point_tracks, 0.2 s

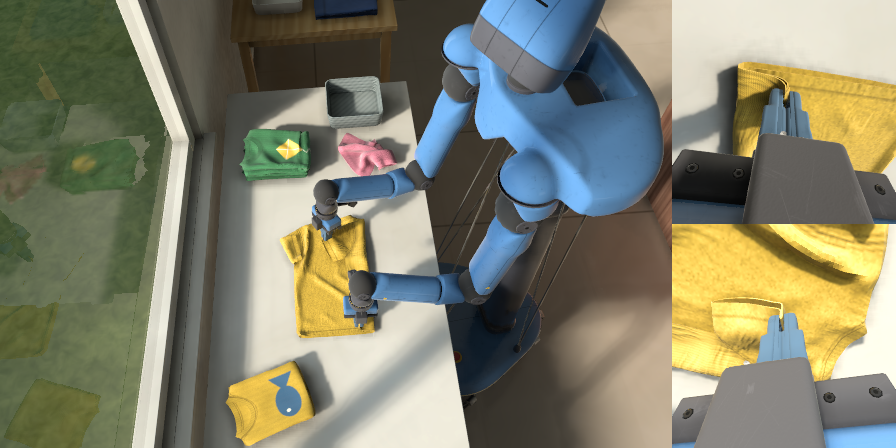R -30 36 1941, 0 58 82, -57 -67 47, 3. L 68 288 1785, -1 57 82, -100 4 -4, 4. Base. Camera 1676, -5 -56 -83
0: (325.5, 212.0, 1.843)
1: (327.8, 236.5, 1.935)
2: (323.8, 231.6, 1.946)
10: (359.7, 301.7, 1.686)
11: (353.9, 320.3, 1.784)
12: (362.1, 319.9, 1.785)
base: (0.000, 0.000, 0.000)

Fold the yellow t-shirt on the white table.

0: (322.5, 215.1, 1.853)
1: (326.3, 239.0, 1.946)
2: (321.9, 233.8, 1.958)
10: (357.8, 302.7, 1.690)
11: (352.5, 321.4, 1.789)
12: (361.4, 320.9, 1.789)
